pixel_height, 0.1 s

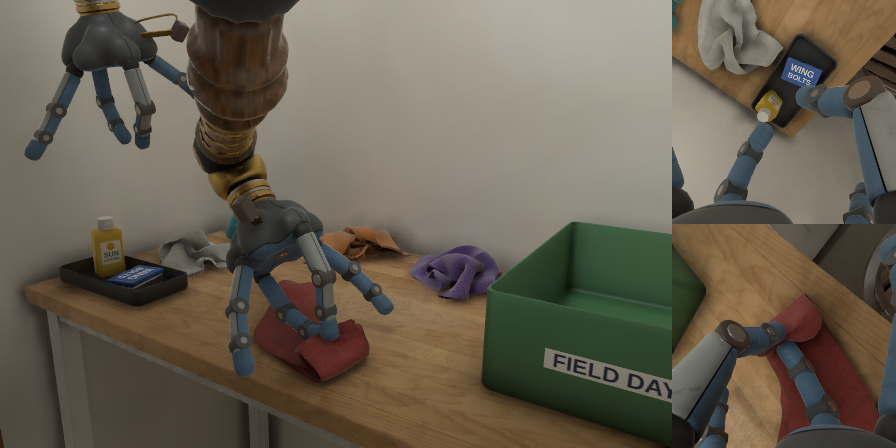R -18 295 635, 48 73 -48, -52 68 52, 0, tips 0 -11 179, 115 0 177, -5 8 177, -116 0 177. L -318 81 884, 10 98 18, 70 5 -72, 41, tips 0 30 179, 146 0 158, 0 -30 179, -144 0 160. Base. Camera 339, 0 25 97, 100 0 0

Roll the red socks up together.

R320330043500500500500t500525483i500500500m505470477r499500500 L131138253500500500499t500500500i500500500m500500500r497500497 B500500500
